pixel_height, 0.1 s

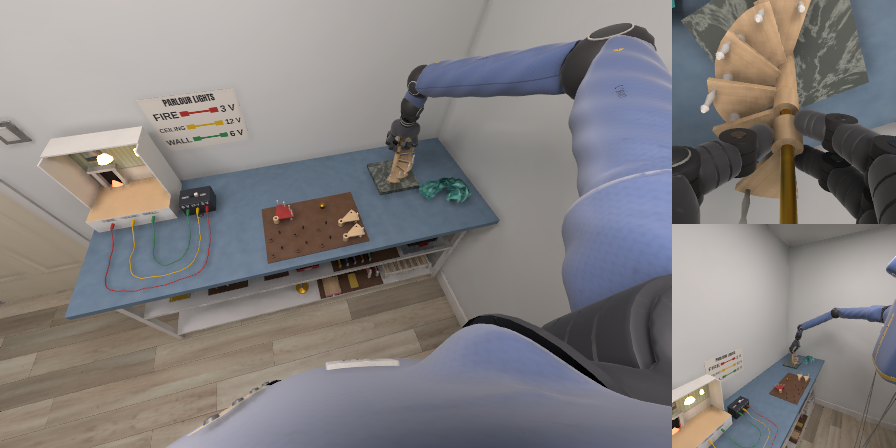R 277 741 941, 8 93 37, -96 -3 27, 13, tips 0 -18 176, 15 17 178, -15 18 177. Base. Head -14 54. Camera 934, 0 82 58, 100 0 0

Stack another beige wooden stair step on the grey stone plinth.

R399146186501500500487t500505498i500498499m500496499 B500500500
